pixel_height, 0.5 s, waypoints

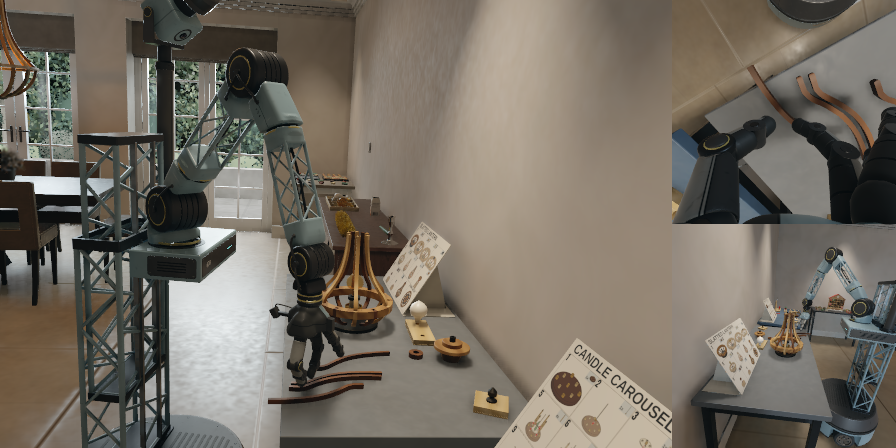R -38 601 1172, 1 100 0, 44 0 90, 21, tips 0 -23 175, 30 123 158, 0 21 178, -30 123 158. Base. Camera 674, 1 20 98, 100 -5 0

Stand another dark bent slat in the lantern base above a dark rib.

R297369082501584500499t500500500i500501500m500500500r500501500 B500500500
